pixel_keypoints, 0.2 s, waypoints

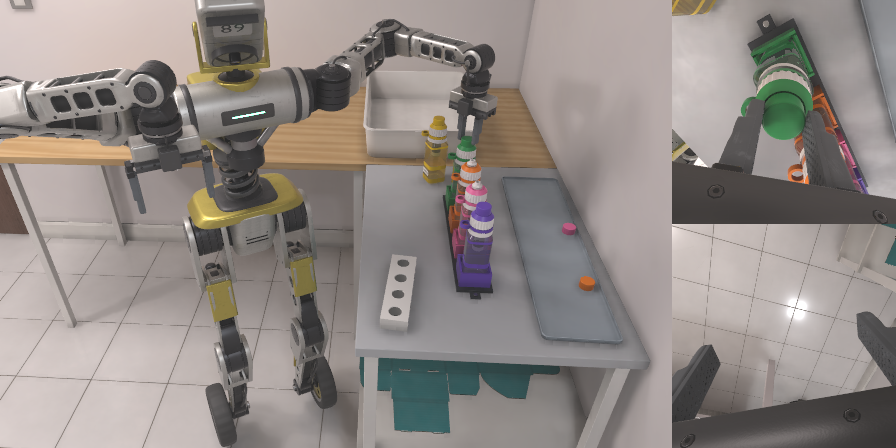R -282 -47 1001, 2 81 58, 92 -25 32, 110. L 347 -228 1486, 2 81 58, 71 40 -58, 32. Base. Camera 903, -2 -81 -58

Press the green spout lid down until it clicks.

R328367500 L636302498638371499623363496 B500500500
